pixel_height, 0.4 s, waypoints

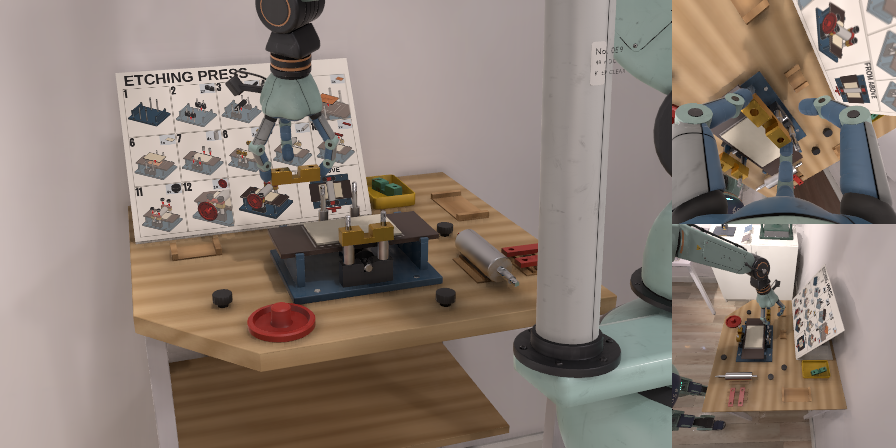R -77 330 1110, -5 98 21, 73 -10 67, 67, tips 0 -48 147, 24 14 143, -41 28 147. Base. Camera 482, -1 36 93, 100 2 0

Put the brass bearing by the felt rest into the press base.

R330154158500496499485t500515498i499499500m514481496 B500500500
